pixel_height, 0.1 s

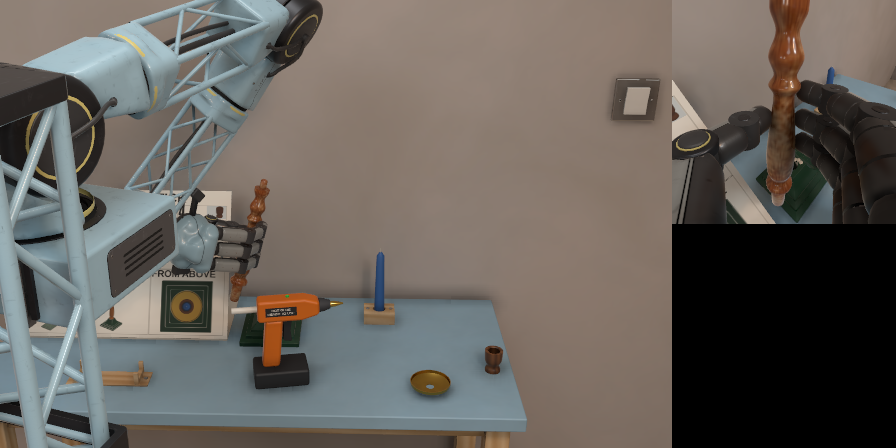R -169 650 1457, 71 23 67, 65 14 -74, 20, tips 0 -24 175, 30 20 178, 0 20 178, -30 22 178. Camera 878, 0 39 92, 100 0 0

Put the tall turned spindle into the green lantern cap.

R261228235505497478485t500518493i500491497m500491497r500488496
